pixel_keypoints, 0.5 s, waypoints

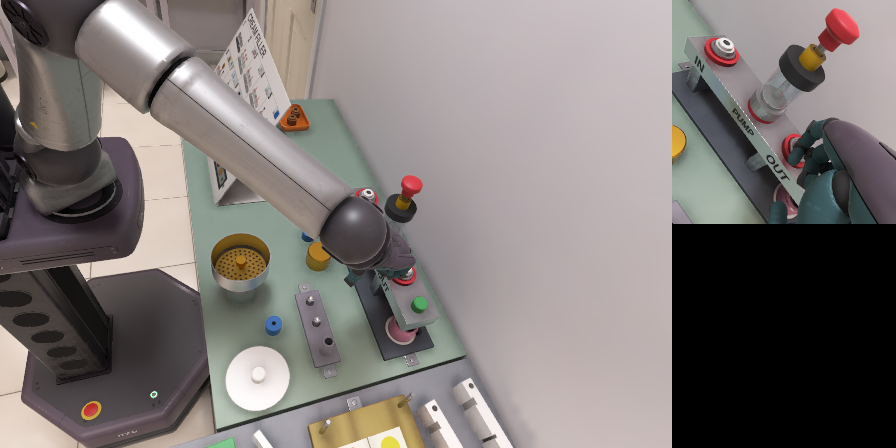R 56 83 648, -19 63 75, 75 -40 52, 23, tips 16 21 107, 16 75 108, 7 44 74, -10 40 66, -21 39 59. Base. Camera 1476, 19 -63 -75

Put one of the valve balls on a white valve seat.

R511556543490621540504603534t500504499i501490500m500500500r500500500l500500500 B500500500
